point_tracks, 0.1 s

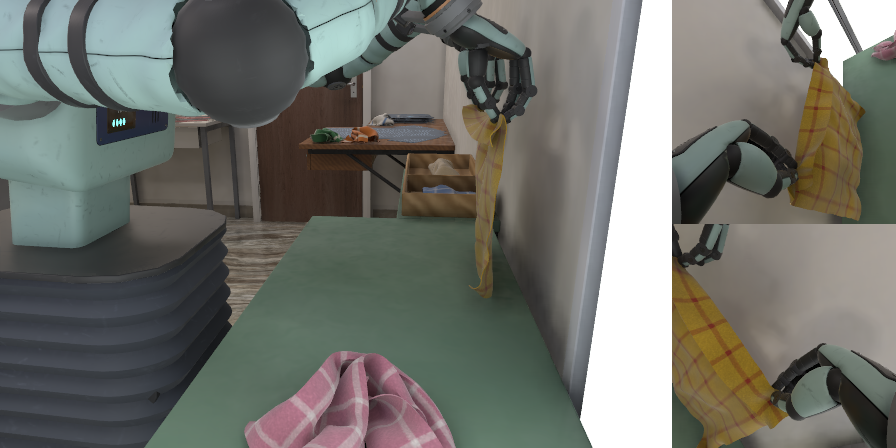R 190 -128 595, 10 95 30, 99 -11 2, 0, tips 12 37 102, 17 47 104, 3 46 104. L 224 -189 791, 6 97 24, -58 -16 80, 0, tips 12 -35 103, 17 -45 104, 4 -45 103. Base. Camera 297, -1 -96 -29
0: (496.5, 2.8, 0.560)
1: (488.8, 114.2, 0.595)
2: (505.7, 112.3, 0.596)
3: (0.012, 0.037, 0.102)
4: (0.017, 0.047, 0.104)
5: (0.003, 0.046, 0.104)
10: (479.8, 19.3, 0.762)
11: (474.1, 101.6, 0.799)
12: (484.5, 101.2, 0.783)
13: (0.012, -0.035, 0.103)
14: (0.017, -0.045, 0.104)
15: (0.004, -0.045, 0.103)
base: (0.000, 0.000, 0.000)

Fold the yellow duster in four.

0: (480.6, 8.1, 0.564)
1: (473.6, 118.5, 0.599)
2: (490.4, 116.7, 0.599)
3: (0.014, 0.045, 0.099)
4: (0.017, 0.039, 0.101)
5: (0.003, 0.045, 0.103)
10: (467.6, 23.2, 0.767)
11: (462.3, 105.0, 0.803)
12: (472.5, 104.7, 0.787)
13: (0.014, -0.044, 0.099)
14: (0.017, -0.038, 0.101)
15: (0.004, -0.045, 0.104)
